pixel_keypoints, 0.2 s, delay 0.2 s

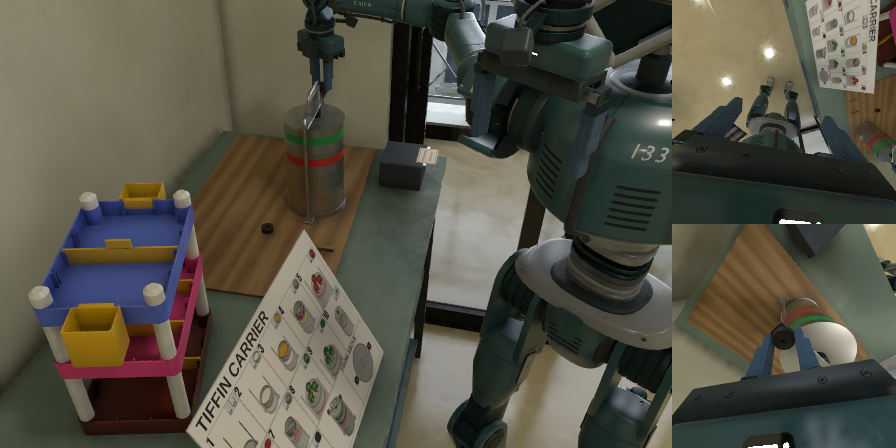R -33 -335 1496, 2 80 60, 71 41 -57, 29. L 201 -84 663, 1 80 60, -67 -44 60, 110. Base. Camera 916, -1 -80 -60

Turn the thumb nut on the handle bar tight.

R483215500487284502484294498 L710213500 B500500500
